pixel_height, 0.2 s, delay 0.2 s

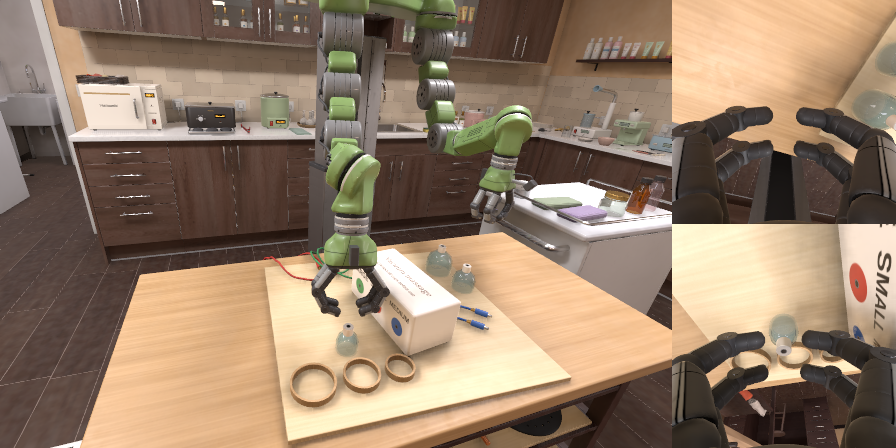R 42 399 492, 2 97 -25, 100 0 8, 31, tips 18 -24 131, 18 24 130, -18 23 130, -18 -24 130. L 437 352 845, 0 100 0, -80 0 -60, 20, tips 18 18 130, 18 -18 130, -18 -18 130, -18 18 130. Base. Camera 479, 2 41 91, 100 -5 0

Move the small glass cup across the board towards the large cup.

R348321061499501501499t500499500i500501500m500499500r500501500 L488219127500500500501t500500499i500500500m500500500r500500500 B500500500
